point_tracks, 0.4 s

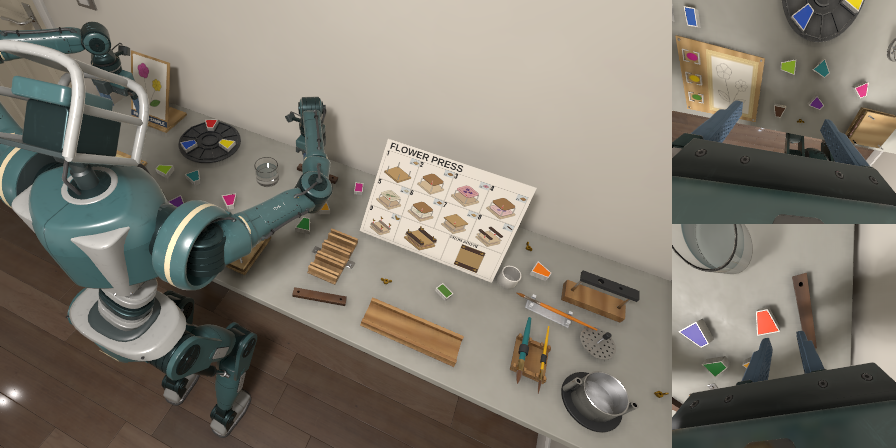R -81 -204 1364, -4 62 78, 44 -69 57, 35. L -600 -327 1192, -4 62 78, 91 35 -23, 110. Base. Camera 1046, 4 -62 -78
0: (309.9, 131.3, 1.270)
1: (306.0, 165.6, 1.348)
2: (314.0, 155.3, 1.380)
10: (108.7, 70.1, 1.098)
11: (143.0, 114.9, 1.177)
12: (106.9, 101.7, 1.207)
base: (0.000, 0.000, 0.000)

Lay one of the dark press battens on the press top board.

0: (314.3, 135.2, 1.320)
1: (310.4, 168.0, 1.398)
2: (318.0, 158.0, 1.430)
10: (108.6, 70.1, 1.098)
11: (142.9, 114.9, 1.177)
12: (106.9, 101.7, 1.207)
